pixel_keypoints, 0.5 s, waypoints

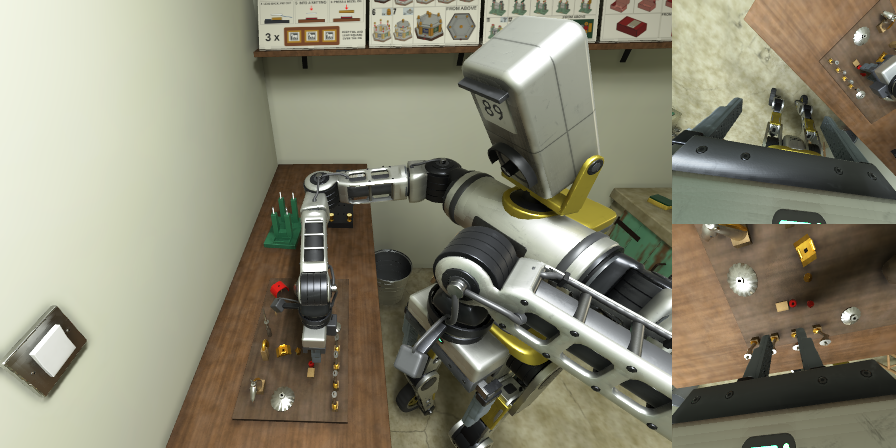R -44 293 744, -1 80 60, 3 -60 80, 34. L 140 206 435, 3 79 61, -47 -53 71, 110. Base. Camera 809, -3 -79 -61

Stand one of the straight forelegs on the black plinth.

R492692412494757418494719423 L618642499571667500637790500 B500500500
